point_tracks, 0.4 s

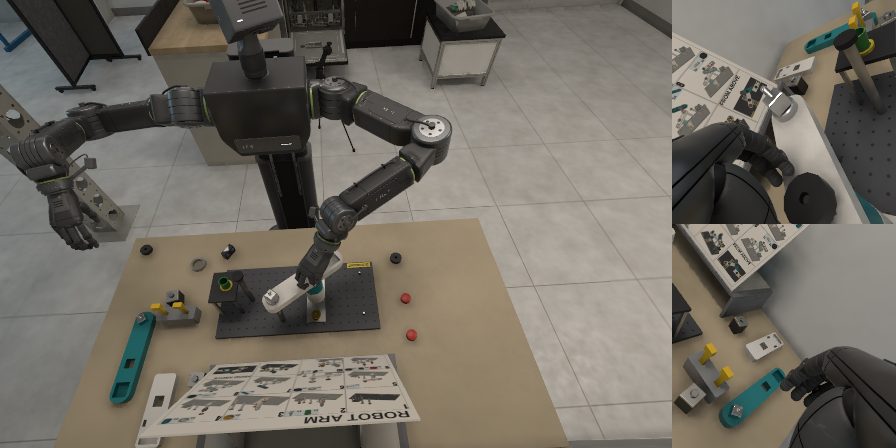R -601 19 762, 3 58 81, 33 76 -56, 68, tips 13 -1 104, 18 80 106, 3 79 105, -11 80 102, -23 78 91. L -63 135 802, 3 58 82, 66 -62 42, 44, tips 12 -10 105, 20 -67 105, 5 -66 105, -8 -34 55, -18 -33 50. Base. Camera 899, -3 -58 -81
0: (56.2, 199.7, 0.665)
1: (95.4, 217.3, 0.787)
2: (91.4, 244.8, 0.738)
3: (0.013, -0.001, 0.104)
4: (0.018, 0.080, 0.106)
5: (0.003, 0.079, 0.105)
6: (-0.011, 0.080, 0.102)
7: (-0.023, 0.078, 0.091)
10: (306.2, 251.5, 0.705)
11: (319.2, 266.2, 0.816)
12: (302.4, 283.1, 0.789)
13: (0.012, -0.010, 0.105)
14: (0.020, -0.067, 0.105)
15: (0.005, -0.066, 0.105)
16: (-0.008, -0.034, 0.055)
17: (-0.018, -0.033, 0.050)
base: (0.000, 0.000, 0.000)

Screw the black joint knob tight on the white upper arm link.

0: (56.0, 198.6, 0.666)
1: (95.2, 216.4, 0.788)
2: (91.2, 243.9, 0.739)
5: (0.003, 0.080, 0.105)
6: (-0.011, 0.081, 0.102)
7: (-0.024, 0.080, 0.090)
10: (306.2, 245.5, 0.713)
11: (317.7, 260.9, 0.824)
12: (303.7, 277.6, 0.797)
13: (0.012, -0.013, 0.104)
14: (0.020, -0.066, 0.105)
15: (0.006, -0.066, 0.105)
